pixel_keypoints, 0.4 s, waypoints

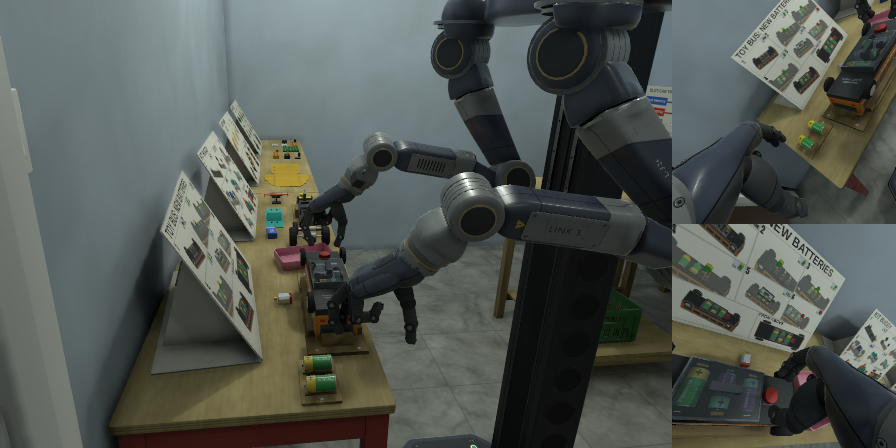R -26 37 1075, -2 94 33, -98 -9 20, 43, tips 15 18 124, 24 76 125, 6 76 125, -10 40 66, -22 39 60. L 58 155 696, -2 94 34, 95 12 -27, 90, tips 15 5 124, 23 -99 126, 6 -100 125, -10 -40 66, -21 -39 60. Base. Camera 530, 2 -94 -34

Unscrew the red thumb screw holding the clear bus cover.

R488464508498545494476533522t500500500i500500500m500500500r500500500l500500500 L542543500576666499501645501t500500500i501499500m500500500r500500500l501500501 B500500500
